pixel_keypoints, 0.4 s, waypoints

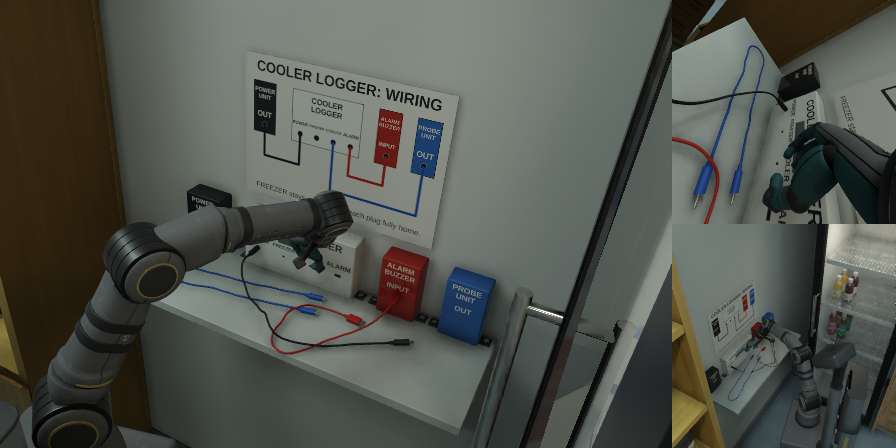R -51 79 1161, 18 73 66, -61 -45 65, 14, tips 14 21 91, 14 58 91, 6 36 62. Base. Camera 746, 7 -86 -51

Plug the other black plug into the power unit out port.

R532552441550635429548620432t500500500i500501500m500501499 B500500500
